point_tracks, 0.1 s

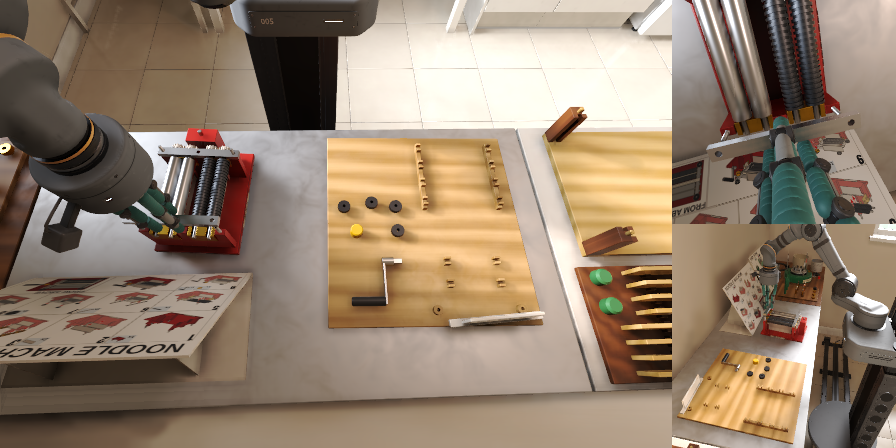R -277 -6 520, -2 37 93, 88 -44 19, 25. Base. Camera 632, 2 -38 -93
0: (121.3, 184.0, 0.408)
1: (152.3, 225.3, 0.516)
2: (179.5, 213.1, 0.524)
base: (0.000, 0.000, 0.000)

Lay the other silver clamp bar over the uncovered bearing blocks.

0: (125.1, 188.2, 0.417)
1: (157.3, 226.3, 0.526)
2: (178.5, 217.1, 0.532)
